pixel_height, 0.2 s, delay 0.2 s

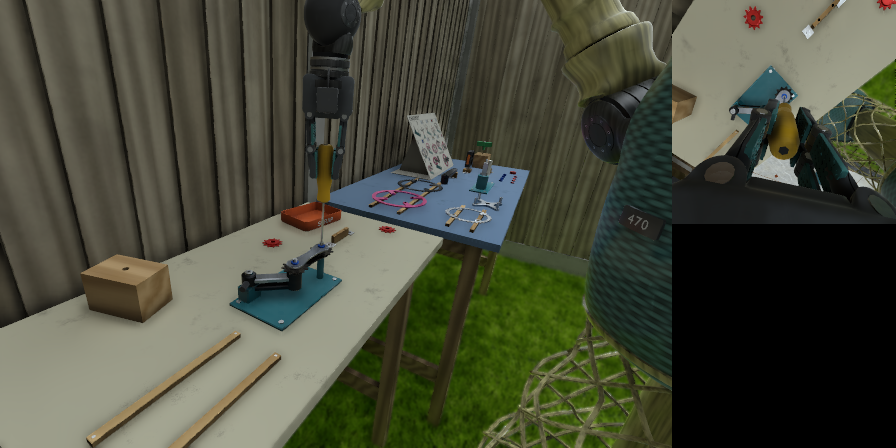R -11 133 600, 0 100 1, 100 0 -2, 24. Camera 369, 2 38 93, 100 -6 0

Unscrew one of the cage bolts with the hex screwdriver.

R324166234499496499491
